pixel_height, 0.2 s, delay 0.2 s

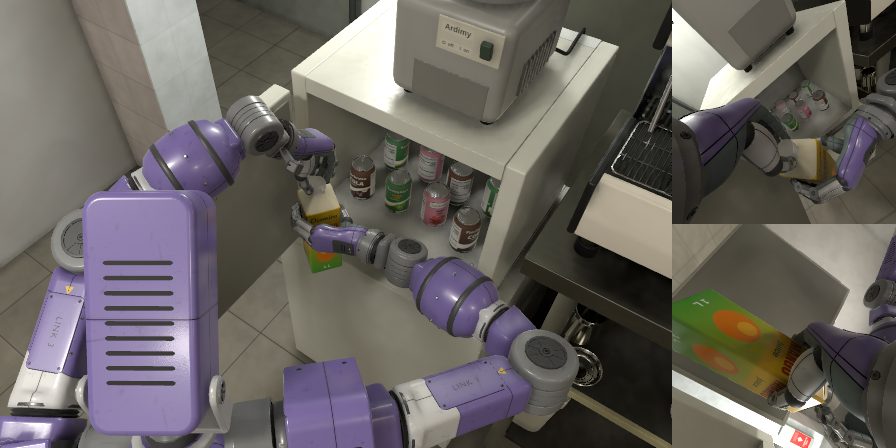R -59 865 745, -32 6 94, -95 1 -32, 55, tips 15 10 124, 22 80 125, 5 80 125, -12 81 121. L -55 776 738, 0 100 0, -69 0 -72, 23, tips 16 -27 124, 21 -66 125, 4 -64 125, -12 -60 122. Camera 1155, -2 77 63, 100 3 0

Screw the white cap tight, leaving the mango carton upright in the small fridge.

R315210292500459499485t498529495i499483497m499490498r500496499 L316181378500522500485t499482495i499511497m500506497r500500500
